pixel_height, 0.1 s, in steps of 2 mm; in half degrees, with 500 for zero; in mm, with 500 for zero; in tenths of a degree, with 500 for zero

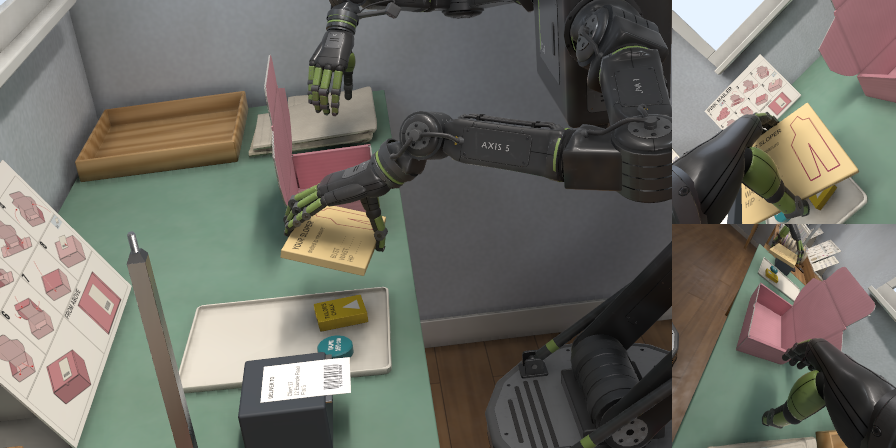R -85 683 1867, -11 99 -3, -33 -7 -94, 83, tips 15 -2 125, 21 96 126, 4 95 125, -13 96 122, -27 96 106. L -90 680 1286, -27 96 3, 94 27 -22, 96, tips 15 16 120, 21 -116 117, 4 -117 118, -12 -116 116, -28 -113 96. Base. Camera 1598, -6 46 89, 99 14 0

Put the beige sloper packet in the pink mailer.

R339100458t500500500i500500500m500499500r500500500l500500500 L340218460501490505500t498465504i499525507m502512503r501512504l500500500 B500500500
